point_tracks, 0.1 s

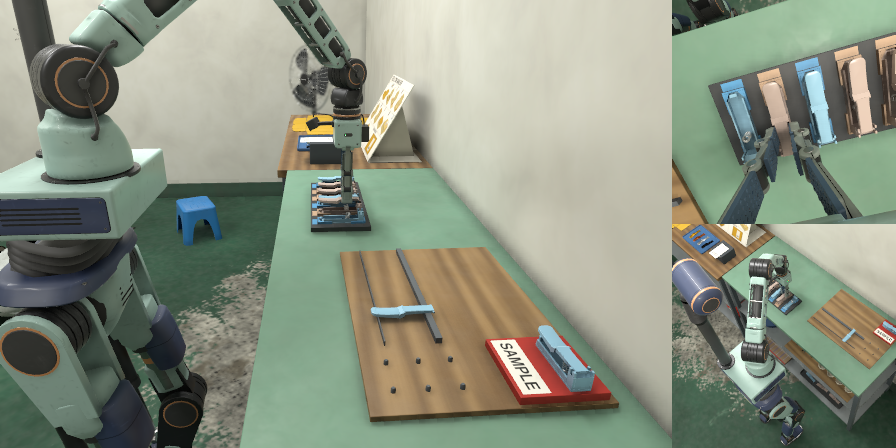R 26 -76 1169, 0 93 38, -5 -38 92, 17. Base. Camera 435, 0 -93 -38
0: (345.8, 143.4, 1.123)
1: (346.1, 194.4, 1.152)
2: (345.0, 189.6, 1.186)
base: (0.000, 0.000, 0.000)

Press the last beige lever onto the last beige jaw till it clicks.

0: (346.2, 144.2, 1.125)
1: (346.2, 194.0, 1.160)
2: (345.7, 191.5, 1.179)
